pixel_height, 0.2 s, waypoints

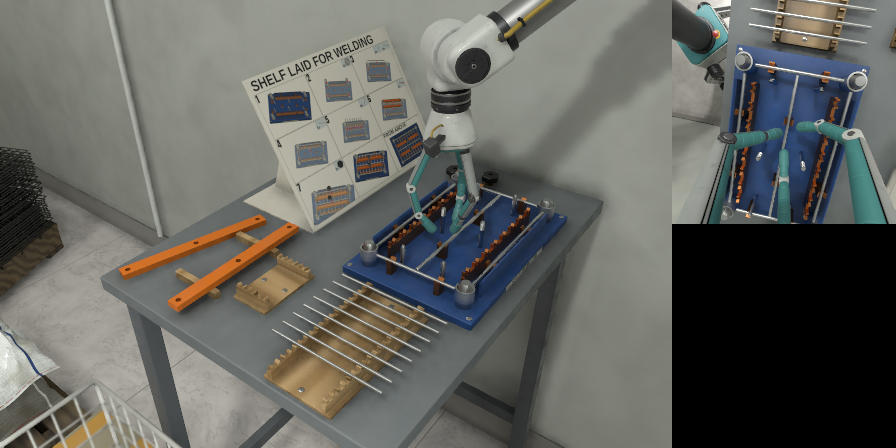R 173 568 860, 5 100 -8, -52 9 85, 31, tips 0 -9 200, 25 14 200, -25 14 200. Base. Camera 640, -2 55 84, 100 3 0

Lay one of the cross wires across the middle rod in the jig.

R431239076503552502501t500500500i500500500m501500500 B500500500
